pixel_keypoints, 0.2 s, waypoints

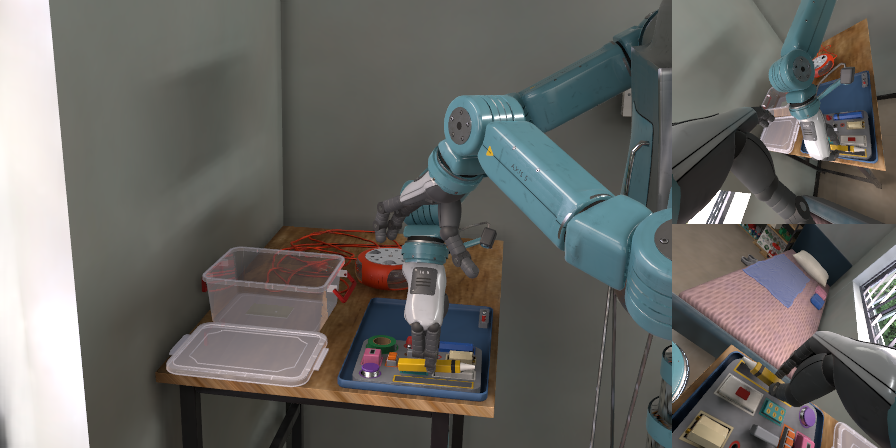R 133 192 1215, 7 89 45, -26 45 -85, 2, tips 16 34 124, 18 57 126, 6 45 63. L 116 48 1095, -1 95 30, 56 25 -79, 96, tips 15 36 106, 21 -129 107, 4 -130 108. Base. Camera 598, 1 -95 -30

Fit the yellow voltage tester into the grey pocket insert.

R592601502594703500592714503t502516494i501484494m500500501 L593418500t500500501m500500500
